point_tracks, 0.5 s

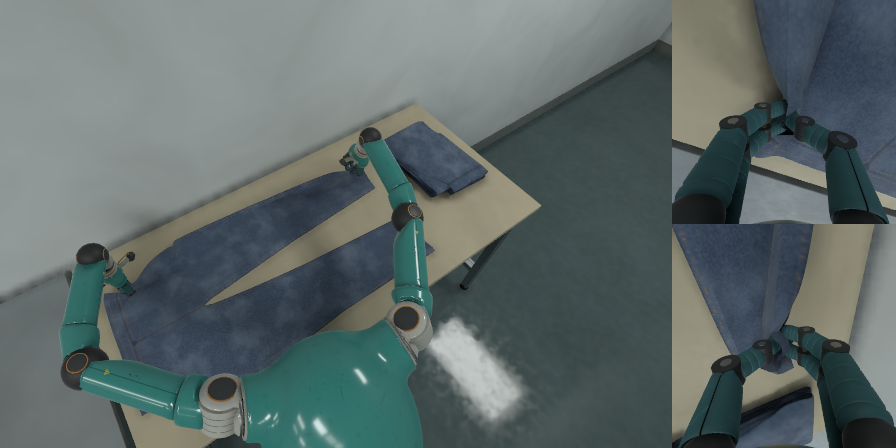R 57 -212 1459, -23 27 93, -52 -85 12, 0, tips 0 -9 145, 12 5 147, -12 5 147. L -668 207 1226, -7 51 86, 80 54 -26, 0, tips 0 8 143, 12 -4 146, -12 -4 146. Base. Camera 1195, 3 -56 -83
0: (359.1, 153.3, 1.347)
1: (351.4, 169.4, 1.458)
2: (348.7, 165.1, 1.460)
3: (0.000, -0.009, 0.145)
4: (0.012, 0.005, 0.147)
5: (-0.012, 0.005, 0.147)
10: (110.0, 272.5, 1.124)
11: (128.2, 289.5, 1.224)
12: (124.1, 285.8, 1.229)
13: (0.000, 0.008, 0.143)
14: (0.012, -0.004, 0.146)
15: (-0.012, -0.004, 0.146)
base: (0.000, 0.000, 0.000)

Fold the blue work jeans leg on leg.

0: (363.9, 153.4, 1.323)
1: (355.3, 169.1, 1.434)
2: (352.6, 164.6, 1.436)
3: (0.000, 0.021, 0.126)
4: (0.012, -0.019, 0.133)
5: (-0.012, -0.020, 0.133)
10: (108.7, 279.1, 1.075)
11: (126.8, 294.1, 1.178)
12: (122.5, 290.1, 1.182)
13: (0.000, -0.018, 0.127)
14: (0.012, 0.019, 0.133)
15: (-0.012, 0.019, 0.133)
